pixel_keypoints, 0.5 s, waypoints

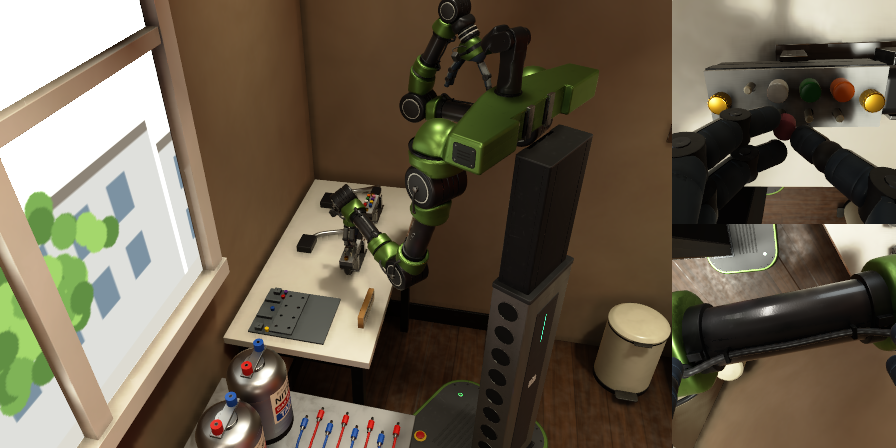R 408 -420 1790, 5 82 57, -71 -37 60, 126, tips 0 -75 146, 12 74 147, -12 74 147. L 61 66 2125, 3 84 55, 39 -51 77, 3, tips 0 13 145, 12 -11 147, -12 -5 145. Base. Camera 2261, -5 -82 -58

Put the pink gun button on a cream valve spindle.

R634237500652303500612286500 L519478517520518514518521518t500498499i500506498m500499500 B500500500
